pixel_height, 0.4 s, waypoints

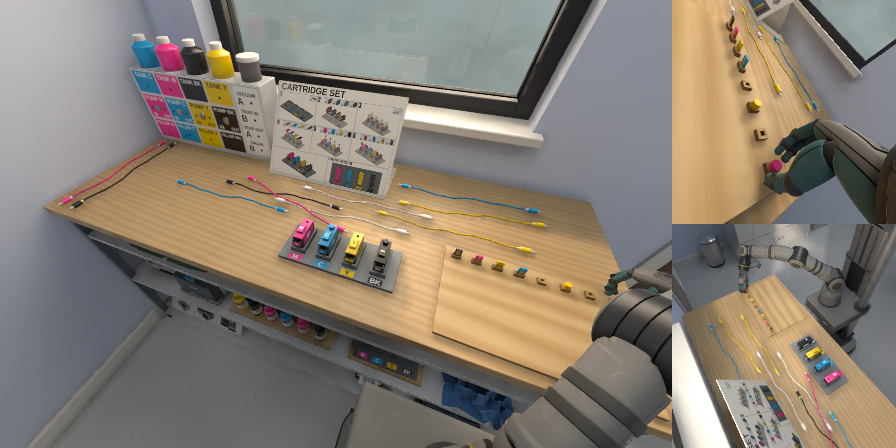R 617 522 281, 0 100 0, -21 0 98, 25, tips 12 21 105, 20 59 106, 5 58 105. Base. Camera 553, 0 72 70, 100 0 0

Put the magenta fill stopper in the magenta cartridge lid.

R621298033500499500486t500507500i500490500m501492500 B500500500
